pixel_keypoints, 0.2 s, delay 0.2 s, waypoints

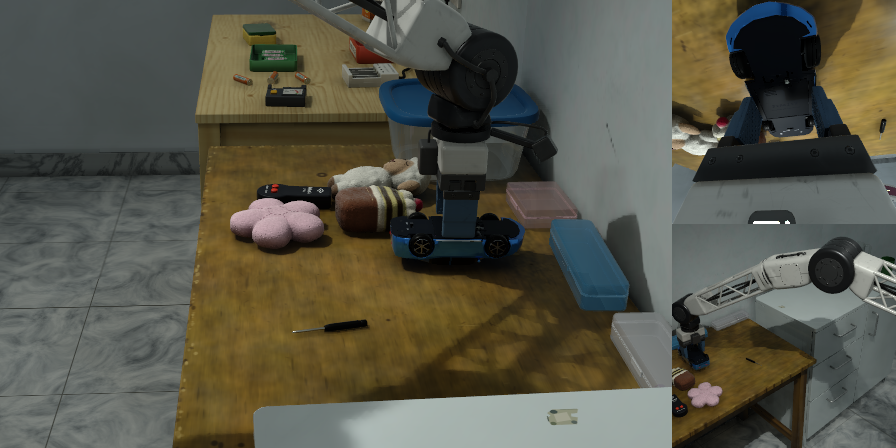R 146 -11 1248, -2 92 39, 1 39 -92, 63. Camera 532, 1 -92 -39

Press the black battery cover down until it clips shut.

R623345500615475488619497514
